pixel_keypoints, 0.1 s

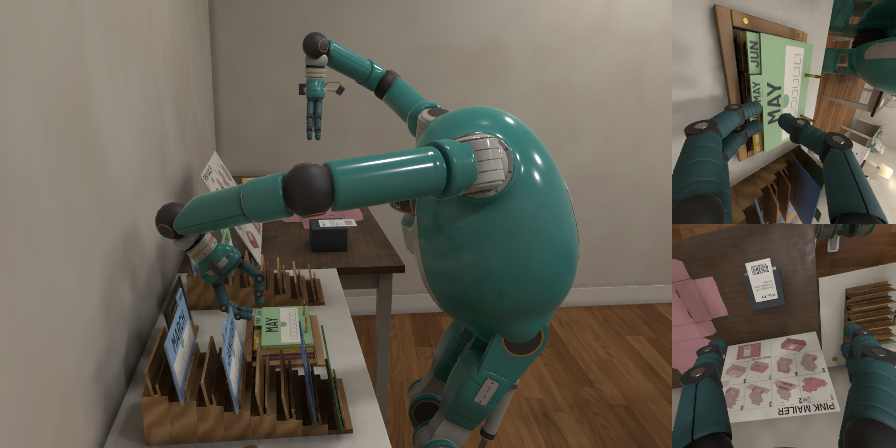R -59 -266 1650, -1 96 28, -3 28 -96, 126, tips 0 -75 146, 12 74 147, -12 74 147. L -160 158 1179, 64 70 31, 76 -64 -11, 17, tips 0 2 142, 12 -32 147, -12 -32 147. Base. Camera 576, 1 -96 -28

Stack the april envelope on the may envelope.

R479296500 L383519511423581512409594511t500499500i500500500m500500500
